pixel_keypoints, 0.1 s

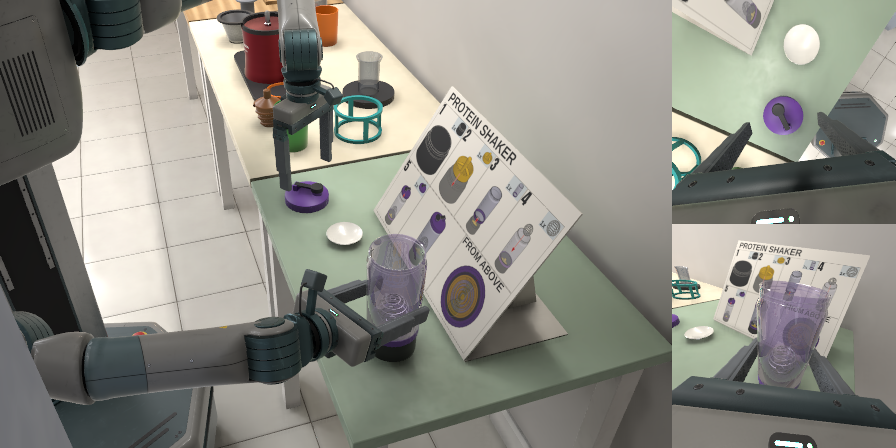R 97 118 1018, 69 -17 70, 69 44 -57, 85. L -61 -113 1339, 1 79 62, -59 50 -63, 122. Base. Camera 820, -1 -79 -62

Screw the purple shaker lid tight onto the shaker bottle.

R508642500539589496582634503 L466340505447441505488394506 B500500500
